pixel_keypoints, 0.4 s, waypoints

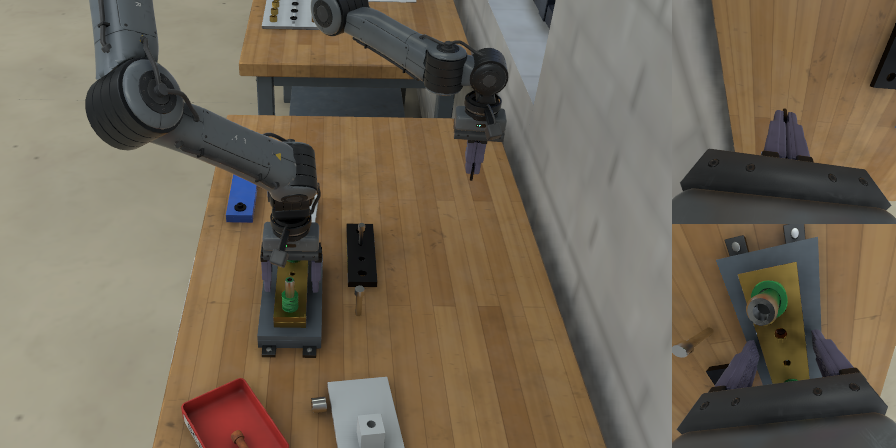R -80 106 1335, -3 79 62, -100 -2 -2, 75. L 277 -118 1491, -2 79 62, -99 -8 7, 5. Base. Camera 963, 2 -79 -62

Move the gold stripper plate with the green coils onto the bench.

R454508500473586500437585500 L643334500631411500640412500 B500500500
